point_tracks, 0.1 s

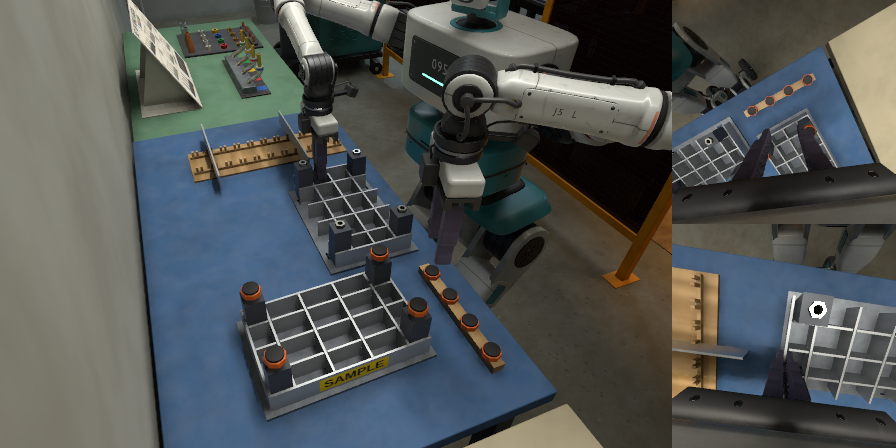R -39 -125 1142, 0 77 64, 36 60 -72, 4. L 163 31 730, 1 76 65, 1 65 -76, 48. Base. Camera 687, 0 -76 -64
0: (318.0, 128.0, 1.066)
1: (317.5, 169.6, 1.151)
2: (320.7, 174.5, 1.134)
10: (450.7, 179.9, 0.652)
11: (442.9, 257.9, 0.704)
12: (435.0, 228.3, 0.756)
base: (0.000, 0.000, 0.000)

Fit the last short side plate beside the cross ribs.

0: (318.3, 129.3, 1.063)
1: (318.0, 171.0, 1.148)
2: (320.8, 175.2, 1.133)
10: (450.6, 180.0, 0.652)
11: (442.9, 258.0, 0.704)
12: (435.0, 228.4, 0.756)
